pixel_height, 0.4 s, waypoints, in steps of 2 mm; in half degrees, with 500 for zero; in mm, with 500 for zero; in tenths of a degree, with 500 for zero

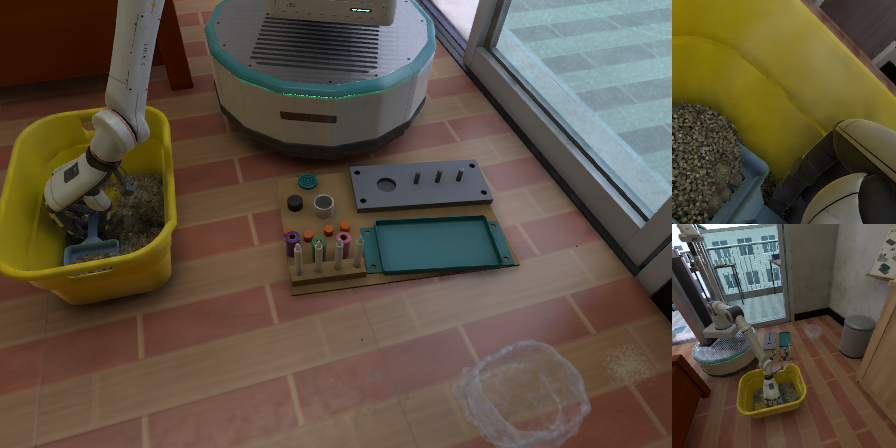R -529 841 646, -7 100 6, -93 -5 -37, 16, tips 21 45 177, 31 84 180, 6 81 178, -15 59 157, -31 63 143. Base. Camera 895, 3 78 62, 100 -4 0

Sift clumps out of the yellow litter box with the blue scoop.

R094228026489499499485t502525492i499487496m500489495r500500500l500500500 B500500500
